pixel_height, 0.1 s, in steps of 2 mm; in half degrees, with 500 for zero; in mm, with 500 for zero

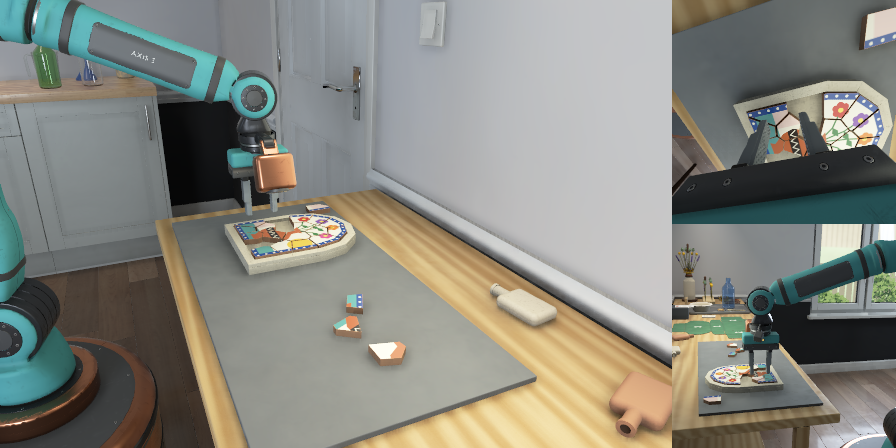R -153 355 968, 0 100 0, 93 -1 37, 41. Camera 1204, 0 38 93, 100 0 0

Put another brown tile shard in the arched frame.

R288194427500504500518
